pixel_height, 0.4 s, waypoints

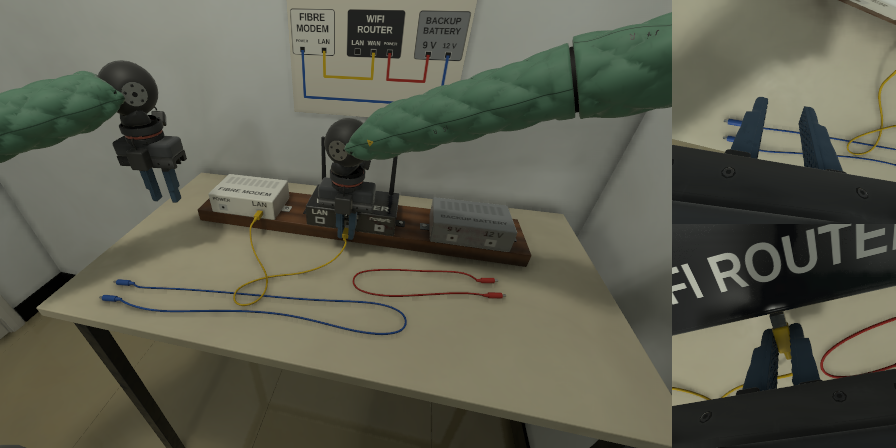R 24 441 579, 0 100 0, 97 0 -22, 13. L -352 350 585, 0 100 0, 99 0 -13, 32. Camera 501, 0 59 81, 100 0 0

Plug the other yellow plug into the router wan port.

R345230059500500500487 L165194151
